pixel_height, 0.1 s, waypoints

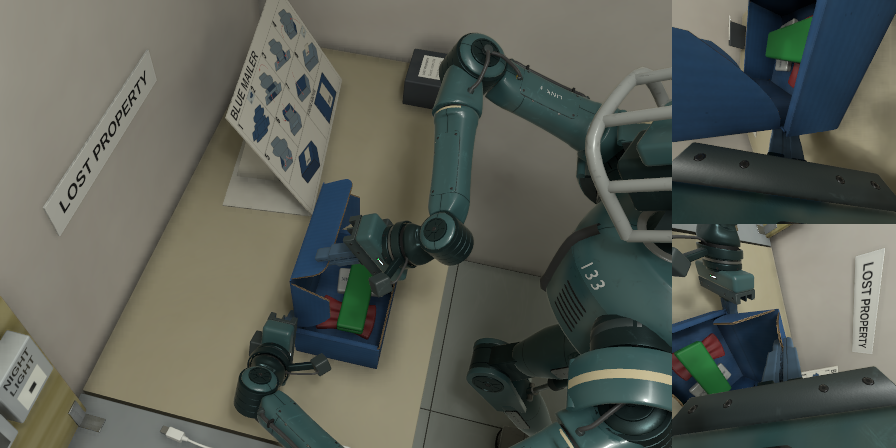R -16 900 605, -81 54 22, -52 -84 13, 2. L -75 1092 602, 22 46 86, -12 89 -44, 0. Base. Camera 1150, 0 80 60, 100 0 0

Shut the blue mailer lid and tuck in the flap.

R322258238506500519498 L292318057499500500500 B500500500
